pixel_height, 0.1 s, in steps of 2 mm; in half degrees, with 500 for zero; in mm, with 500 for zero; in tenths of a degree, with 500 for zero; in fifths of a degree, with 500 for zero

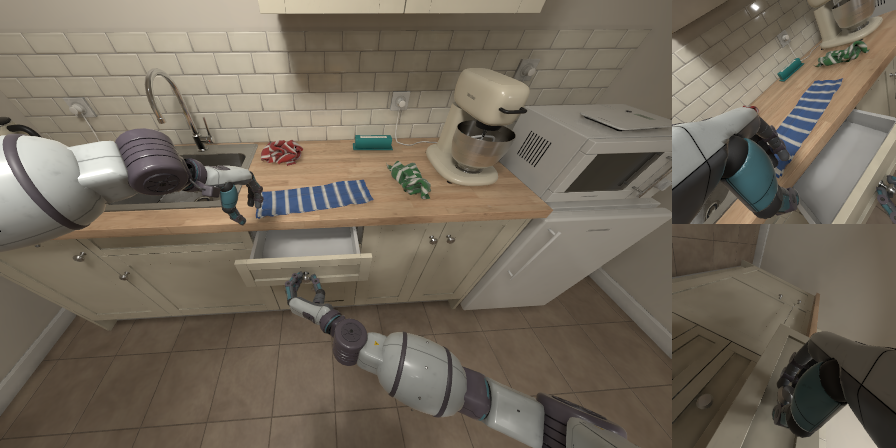R -97 655 394, -7 15 99, -100 0 -7, 22, tips 21 37 153, 30 80 154, 6 78 154. L -239 404 457, 4 100 8, -34 9 -94, 44, tips 22 -26 153, 30 -90 155, 6 -90 154. Base. Head -5 45. Camera 1448, 0 71 71, 100 0 0

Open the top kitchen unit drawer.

R305286397500500500485t503527491i499482494m500491496 L247209522500500500499t500500500i500499500m500500500 B500500500
